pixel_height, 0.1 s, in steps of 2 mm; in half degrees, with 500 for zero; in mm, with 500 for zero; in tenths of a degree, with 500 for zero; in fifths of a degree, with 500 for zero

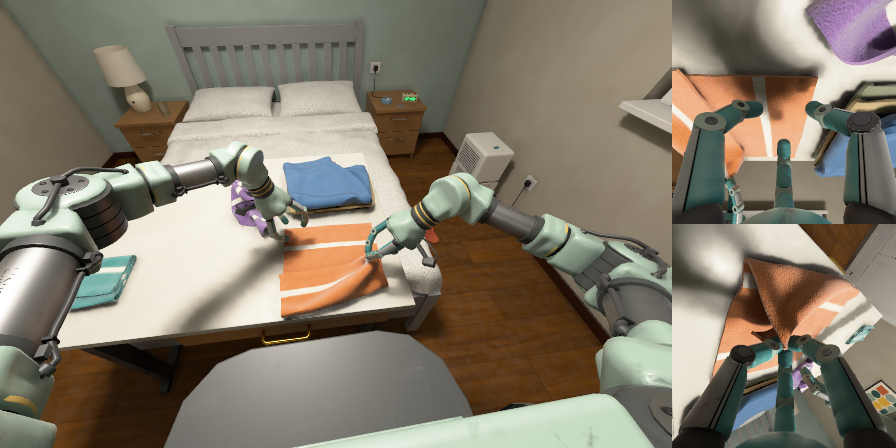R 93 521 369, -61 79 -4, -79 -61 -4, 1, tips 0 -6 148, 8 6 148, -7 6 147. L -130 543 473, 30 95 5, -59 15 79, 56, tips 0 36 146, 31 -18 147, -31 -18 146. Base. Head -8 48. Camera 1434, 0 75 67, 100 0 0

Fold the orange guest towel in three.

R372253454500500500540t500532477i465478467m533479468 L290226446500500500501t500500500i500500499m500500500 B500500500 E500500
